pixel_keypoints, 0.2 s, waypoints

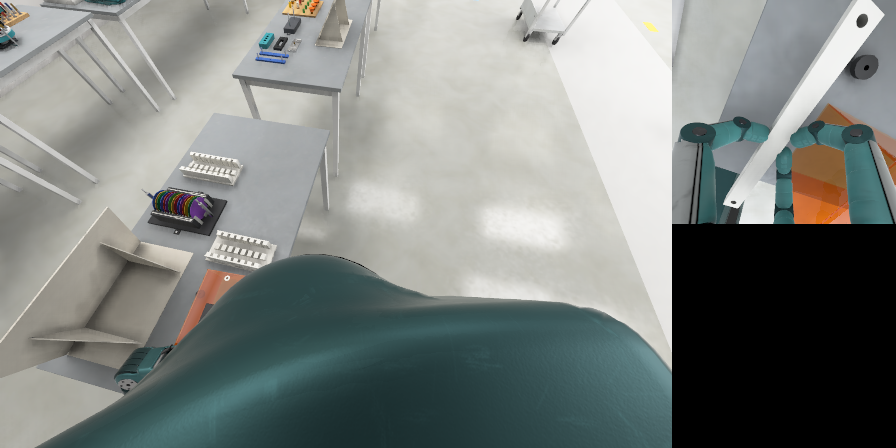R -445 476 675, 0 42 91, 21 -89 41, 22, tips 0 -27 137, 14 8 134, -13 7 137. Base. Camera 1675, 0 -46 -89

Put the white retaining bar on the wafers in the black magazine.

R310755425341746442346729434t500509496i496498497m507494494 B500500500
